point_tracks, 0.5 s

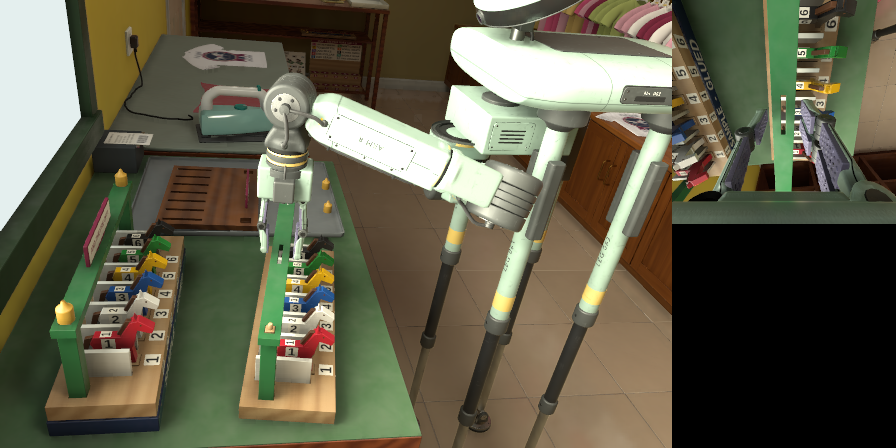R -91 31 933, -10 86 50, 99 9 6, 42. Base. Camera 1524, 10 -86 -50
0: (284.8, 177.3, 0.873)
1: (262.2, 239.9, 0.931)
2: (299.0, 243.0, 0.935)
base: (0.000, 0.000, 0.000)

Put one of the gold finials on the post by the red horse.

0: (311.1, 136.0, 0.927)
1: (291.2, 196.0, 0.993)
2: (320.2, 203.0, 0.981)
